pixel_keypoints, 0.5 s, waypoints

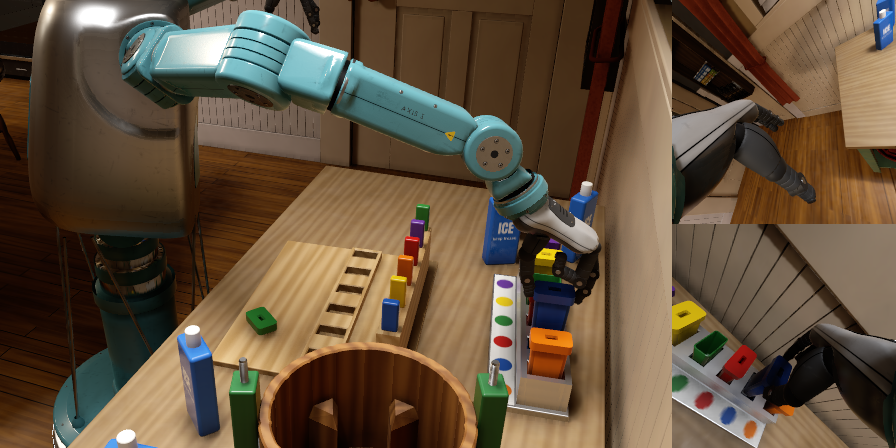R 283 87 857, 0 88 48, 97 12 -22, 28, tips 16 16 124, 16 74 125, 6 45 62. L -103 -425 1457, 0 88 48, -96 14 -26, 96, tips 15 12 123, 21 -106 124, 4 -106 125. Base. Camera 628, 0 -88 -48

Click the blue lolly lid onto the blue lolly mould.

R728517522700632519726638523t502524495i503477494m500500500 L451132500 B500501500
